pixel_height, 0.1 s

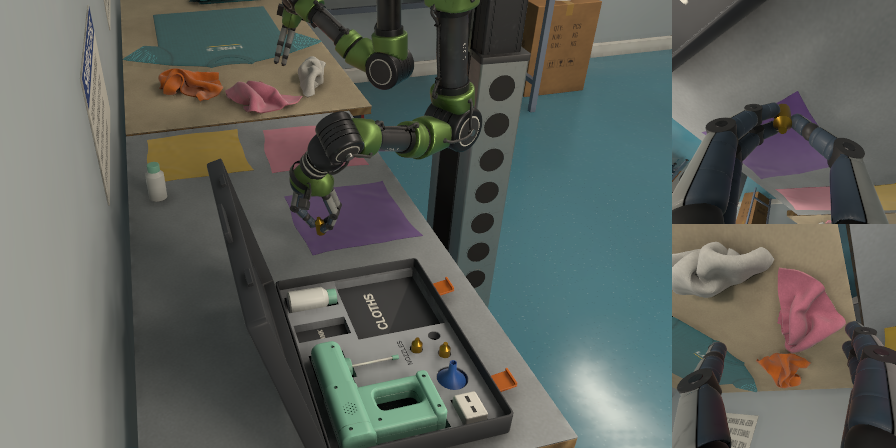R -155 699 2017, -24 94 24, -15 21 -97, 126, tips 0 -75 146, 12 74 147, -12 74 147. L -36 789 1183, 11 98 15, -96 7 28, 10, tips 0 15 145, 12 -13 146, -12 -11 147. Base. Camera 884, 0 56 83, 100 0 0

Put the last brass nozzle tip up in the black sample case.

L335235100496483500490t500490496i500508497m500507497
